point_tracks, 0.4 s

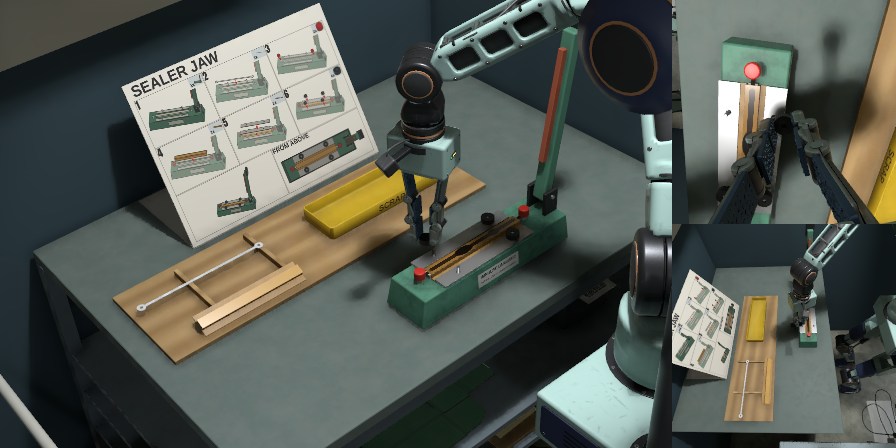R 141 7 1669, 7 78 62, -87 -25 42, 19. Base. Camera 1151, -8 -79 -61
0: (423.3, 164.7, 1.595)
1: (436.4, 230.5, 1.661)
2: (413.6, 224.2, 1.677)
base: (0.000, 0.000, 0.000)

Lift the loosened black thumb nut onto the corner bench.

0: (414.2, 157.2, 1.598)
1: (418.8, 225.8, 1.660)
2: (414.0, 213.7, 1.685)
